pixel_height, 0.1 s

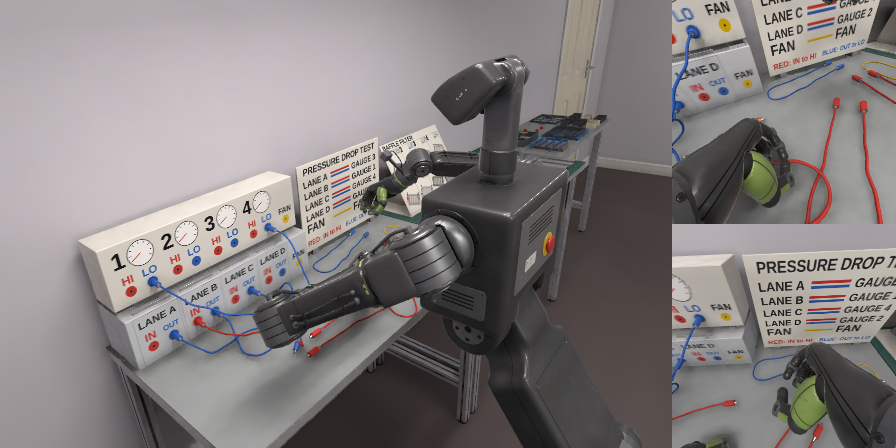R 57 552 1253, -47 81 -35, -49 10 87, 4, tips 18 33 106, 18 61 108, 6 43 74, -10 40 67, -21 39 60. L 47 720 1095, 31 89 33, 72 1 -69, 0, tips 19 -38 107, 20 -52 108, 7 -45 63, -10 -43 56, -22 -42 51. Base. Camera 738, -3 42 91, 100 6 0

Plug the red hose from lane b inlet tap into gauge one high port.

R366215186500500500500t500500500i500500500m500500500r500500500l500500500 L369295003500499500500t500494497i501507496m500500500r500500500l501501500 B500500500
